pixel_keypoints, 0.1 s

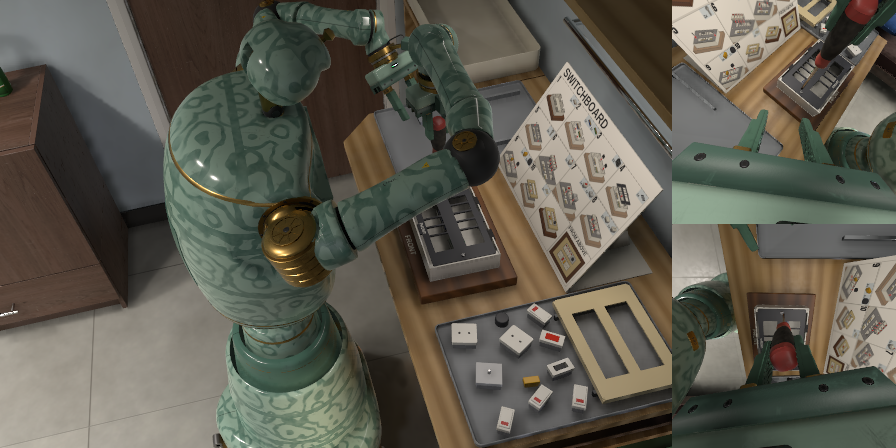R 212 -196 1467, 15 65 74, 90 -40 17, 28. L 174 -259 1596, 51 84 17, -76 53 -36, 44. Base. Camera 1242, -11 -67 -74

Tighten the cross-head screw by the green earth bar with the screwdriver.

R596290500595367497604351503 L549259500 B500500500
